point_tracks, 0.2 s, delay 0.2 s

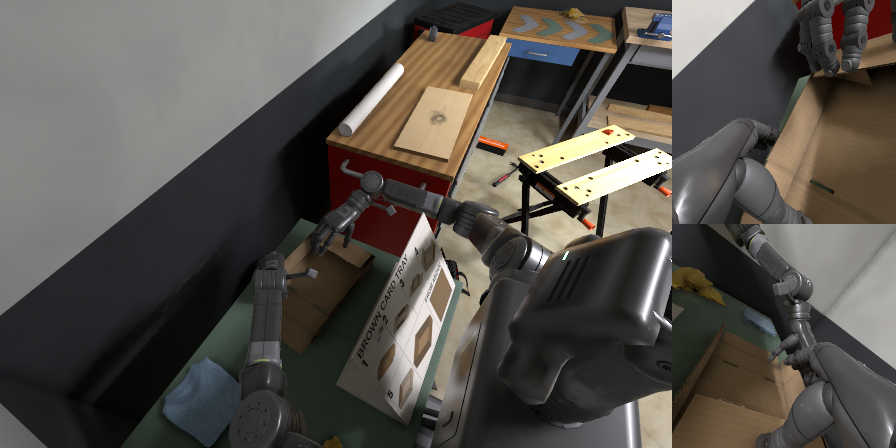R -8 72 970, -28 84 48, -70 16 -69, 95, tips 16 -5 123, 21 104 125, 4 106 125, -12 107 121, -28 103 103. L -164 162 971, 0 55 83, 23 81 -54, 96, tips 15 12 123, 20 -106 124, 4 -106 125, -12 -107 122, -28 -105 102. Base. Camera 1689, -2 -65 -76
0: (343.7, 212.9, 0.913)
1: (345.2, 242.7, 1.010)
2: (318.3, 251.0, 0.930)
3: (0.016, -0.005, 0.123)
4: (0.021, 0.104, 0.125)
5: (0.004, 0.106, 0.125)
6: (-0.012, 0.107, 0.121)
7: (-0.028, 0.103, 0.103)
10: (274.7, 258.2, 0.871)
11: (283.6, 294.3, 0.940)
12: (278.5, 259.7, 1.003)
13: (0.015, 0.012, 0.123)
14: (0.020, -0.106, 0.124)
15: (0.004, -0.106, 0.125)
16: (-0.012, -0.107, 0.122)
17: (-0.028, -0.105, 0.102)
base: (0.000, 0.000, 0.000)

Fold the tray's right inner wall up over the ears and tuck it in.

0: (344.0, 214.4, 0.918)
1: (345.1, 244.2, 1.014)
2: (318.2, 252.2, 0.933)
3: (0.015, -0.008, 0.123)
4: (0.021, 0.106, 0.125)
5: (0.004, 0.107, 0.125)
7: (-0.028, 0.105, 0.102)
10: (276.8, 259.6, 0.869)
11: (285.6, 295.7, 0.937)
12: (280.4, 260.9, 1.000)
14: (0.021, -0.105, 0.124)
15: (0.004, -0.107, 0.125)
16: (-0.012, -0.106, 0.122)
